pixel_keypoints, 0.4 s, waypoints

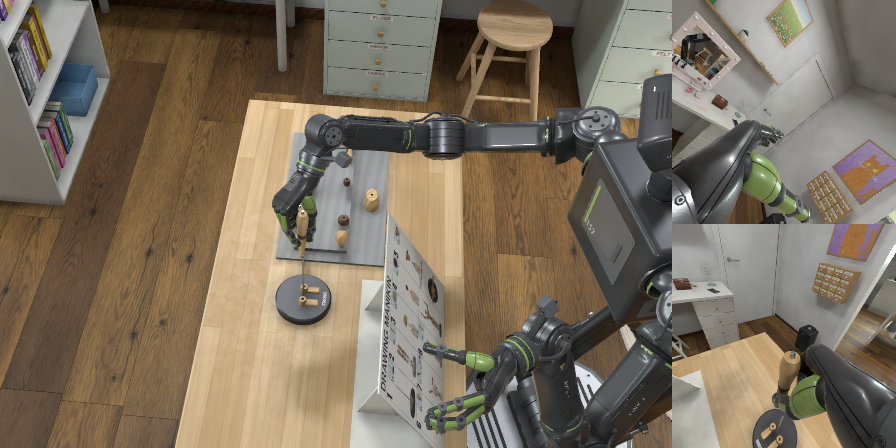R -69 30 1658, 19 88 44, -86 36 -36, 4, tips 15 34 125, 16 60 125, 7 46 63, -10 42 56, -22 42 51. L 147 238 1229, -100 -5 -2, 2 -73 68, 96, tips 15 12 123, 21 -106 124, 4 -106 125, -13 -107 122, -28 -104 102. Base. Camera 1599, 3 -61 -79

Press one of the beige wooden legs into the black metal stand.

R454486544469557542462562544t502511497i501490496m500500500r500500500l500500500 L673737500593684500597782500 B500500500
